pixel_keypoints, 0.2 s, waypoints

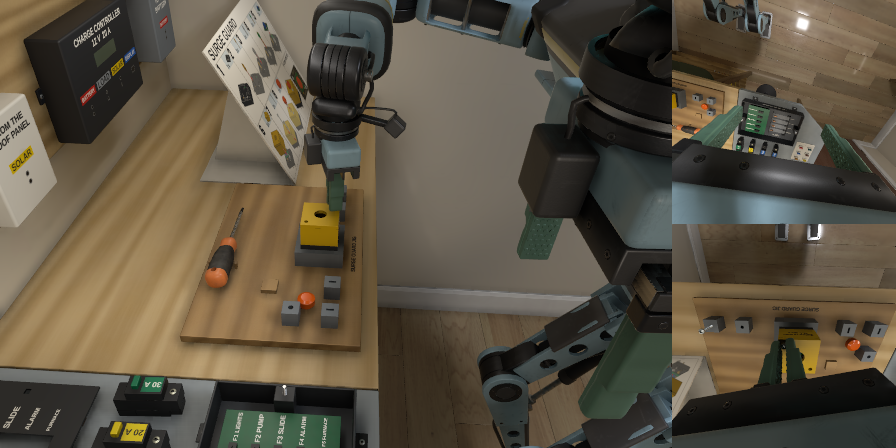R -2 -38 808, -2 78 62, 20 61 -76, 8. L 137 50 306, -3 79 62, -1 62 -79, 110. Base. Camera 578, 2 -79 -62

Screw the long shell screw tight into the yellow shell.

R500362501500458498496469505 L805356503771771503695521502 B500500500
